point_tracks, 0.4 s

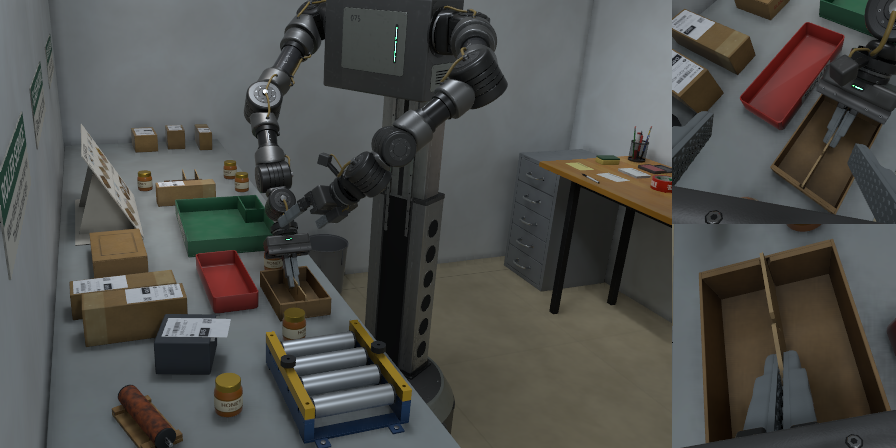R -105 146 1663, 18 94 -28, -94 8 -33, 2. L -74 -5 1501, -68 47 57, 66 3 75, 110. Base. Camera 1570, 4 -94 -35
0: (284.8, 236.2, 1.697)
1: (297.0, 281.5, 1.667)
2: (288.4, 282.5, 1.659)
10: (338.4, 194.5, 1.433)
11: (321.6, 221.7, 1.550)
12: (281.2, 219.7, 1.452)
base: (0.000, 0.000, 0.000)

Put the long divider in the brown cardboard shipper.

0: (284.7, 237.0, 1.698)
1: (300.0, 281.9, 1.670)
2: (285.2, 283.6, 1.657)
10: (338.0, 194.8, 1.432)
11: (321.3, 221.9, 1.550)
12: (280.9, 220.0, 1.452)
